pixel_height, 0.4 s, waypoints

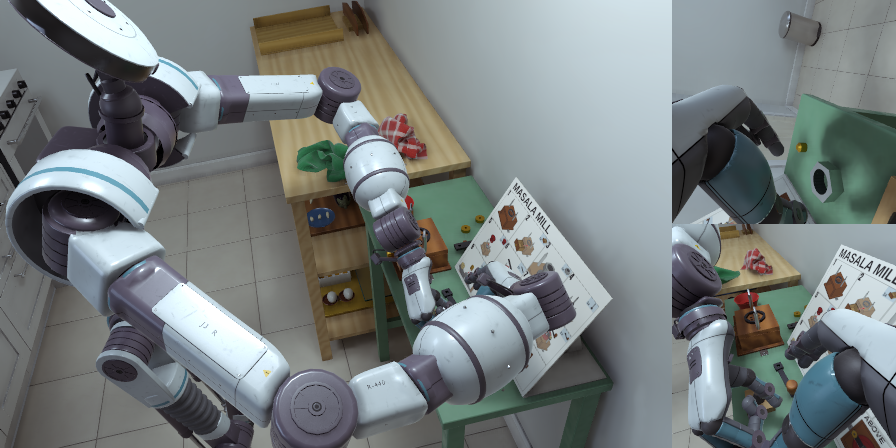R 178 920 826, -53 82 20, 36 0 93, 119, tips 21 -14 152, 30 130 154, 6 130 154. L 147 1018 846, 63 77 -13, 19 0 98, 39, tips 22 -17 153, 21 -99 154, 9 -54 93. Base. Camera 1111, -7 63 77, 99 11 0

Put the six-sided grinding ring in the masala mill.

R466303192t500500500i500500500m500500500 L458348028499501498501t500500500i500500500m500500500 B500500500
